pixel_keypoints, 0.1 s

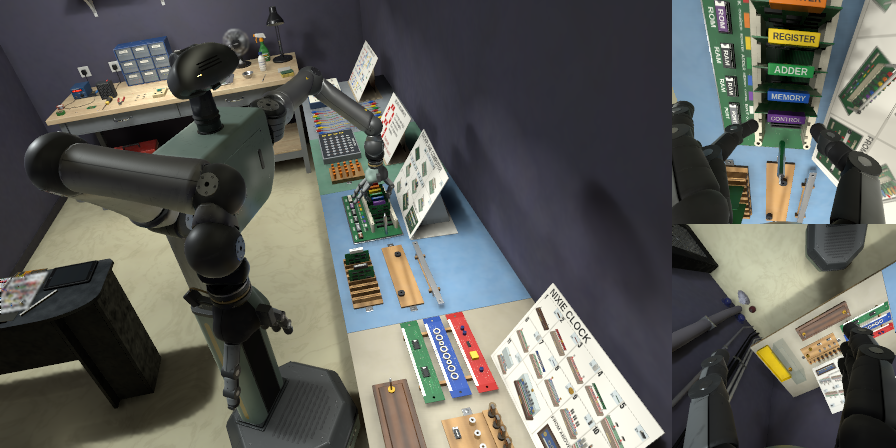R -130 218 753, 13 79 59, 34 -60 73, 126, tips 0 -75 145, 23 74 147, 0 74 147, -23 74 147. L 173 -111 1908, 12 80 59, 98 -17 3, 60, tips 0 40 145, 23 -97 133, 0 -37 146, -23 -100 132. Base. Camera 1188, -13 -79 -59

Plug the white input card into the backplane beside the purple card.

R401623500 L536421481549457482527463482t500500500i500496497m500500499r500498498 B500500500
